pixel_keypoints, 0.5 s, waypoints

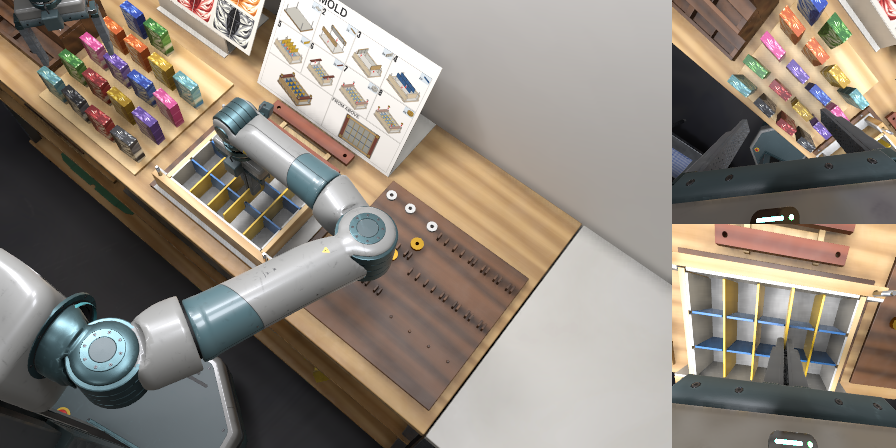R -182 -81 1442, 0 41 91, 77 59 -26, 3. L -562 -371 1430, 0 41 91, 98 -19 9, 128. Camera 1379, 0 -41 -91

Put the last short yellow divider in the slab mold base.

R411408510415445509420451510 L221186500
